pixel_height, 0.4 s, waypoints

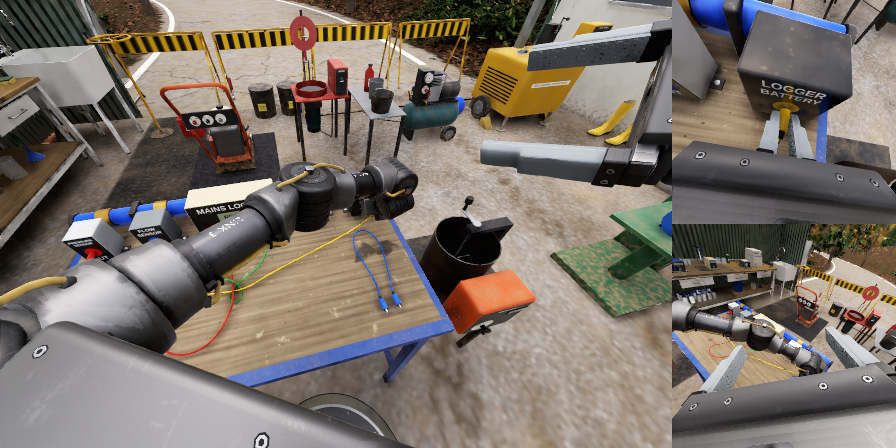R 168 88 227, -72 28 64, 52 -39 76, 110. L 116 574 596, -17 73 66, 97 1 24, 13. Base. Head 16 48. Camera 635, 0 74 67, 100 0 0

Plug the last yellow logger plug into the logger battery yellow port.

R519101546500500500500 L368204061502500500487 B500500500
